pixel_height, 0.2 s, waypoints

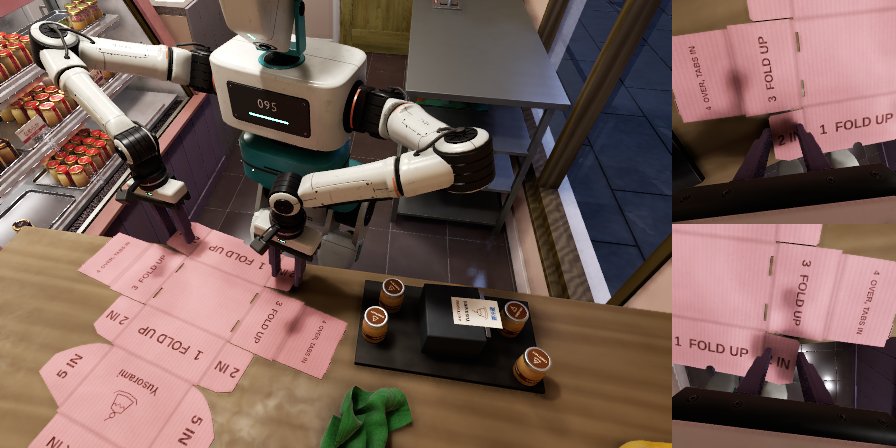R -374 738 656, 8 100 -3, -91 9 40, 45. L -102 739 536, -9 100 4, -91 -10 40, 45. Base. Camera 767, 1 73 69, 100 -1 0

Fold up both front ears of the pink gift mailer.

R182231043499500498499 L281268044500500502499 B500500500
